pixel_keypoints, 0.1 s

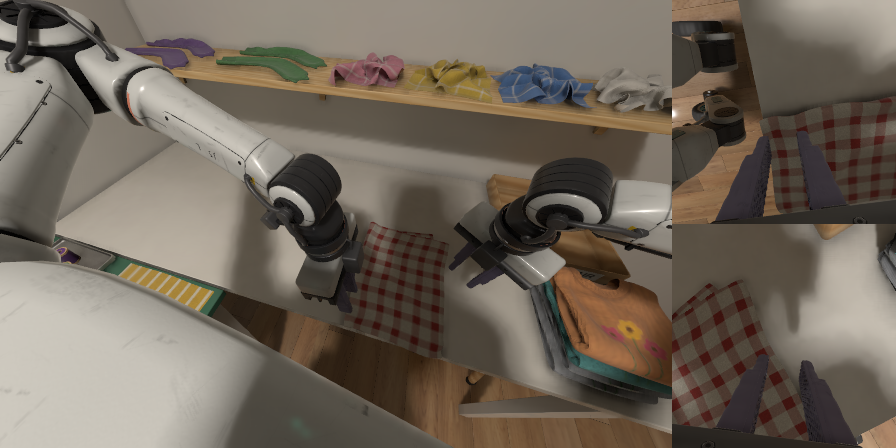R 265 101 460, 8 51 86, 56 69 -46, 35. L 22 138 425, 21 67 71, 29 -74 61, 29. Base. Head 24 49. Camera 1278, 0 -65 -76

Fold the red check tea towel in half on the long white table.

R655521548614543536637569545 L496550509513585506506621506 B500500500
